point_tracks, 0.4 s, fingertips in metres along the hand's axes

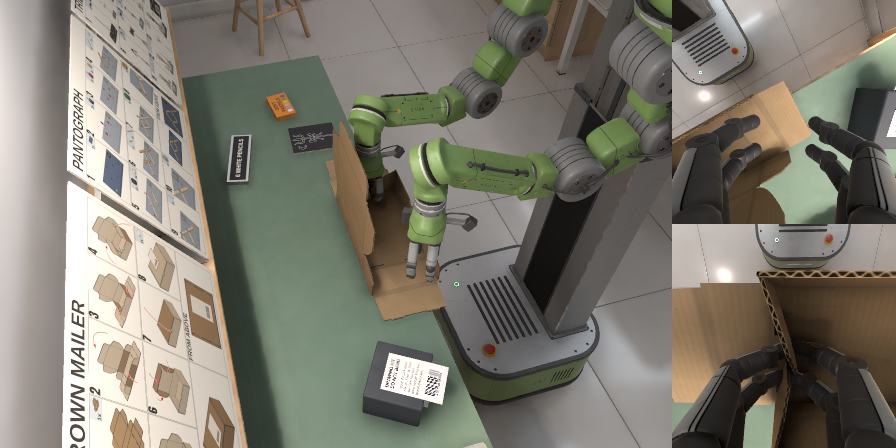R 74 -75 1523, 1 66 75, 28 72 -63, 0, tips 18 2 142, 18 15 142, -18 7 140, -18 -8 142. L 179 78 1241, 3 73 68, -26 67 -70, 53, tips 18 34 146, 18 -35 147, -18 -35 147, -18 34 147. Base. Camera 1919, -1 -65 -76
0: (366.2, 157.5, 1.433)
1: (363.4, 190.3, 1.530)
2: (365.9, 195.8, 1.517)
3 thumb: (0.018, 0.002, 0.142)
4 index: (0.018, 0.015, 0.142)
5 middle: (-0.018, 0.007, 0.140)
6 ring: (-0.018, -0.008, 0.142)
10: (427.3, 217.8, 1.158)
11: (420.0, 274.1, 1.215)
12: (425.6, 248.6, 1.266)
13 thumb: (0.018, 0.034, 0.146)
14 index: (0.018, -0.035, 0.147)
15 middle: (-0.018, -0.035, 0.147)
16 ring: (-0.018, 0.034, 0.147)
base: (0.000, 0.000, 0.000)

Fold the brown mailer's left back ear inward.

0: (366.9, 161.3, 1.444)
1: (364.5, 193.3, 1.541)
2: (367.0, 198.9, 1.528)
3 thumb: (0.018, 0.011, 0.137)
4 index: (0.018, 0.007, 0.140)
5 middle: (-0.018, -0.001, 0.137)
6 ring: (-0.018, 0.001, 0.139)
10: (419.0, 238.2, 1.136)
11: (419.5, 297.7, 1.182)
12: (414.3, 272.0, 1.239)
